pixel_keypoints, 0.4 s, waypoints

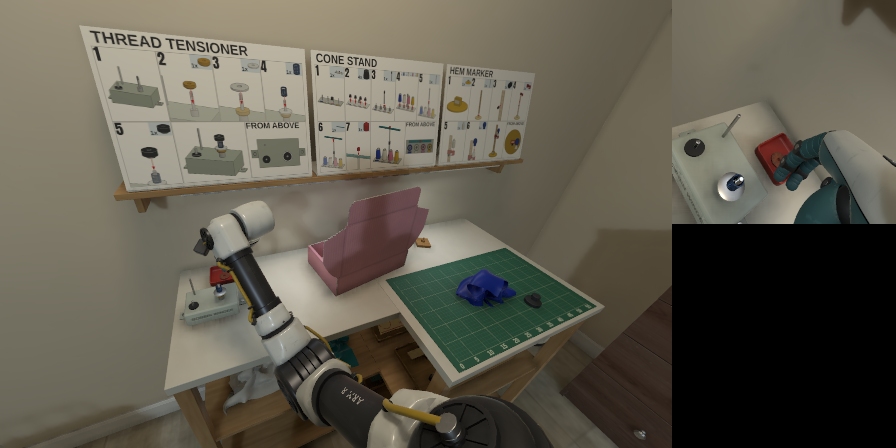R -273 125 670, -6 85 52, -76 -38 53, 42, tips 15 18 124, 24 75 125, 6 75 125, -10 40 66, -21 39 60. Base. Head -48 28. Camera 599, 7 -85 -52

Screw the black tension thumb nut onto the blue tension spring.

R412535595420593586414576587t500500500i500501500m500500500r500500500l500500500 B500500500 E501500
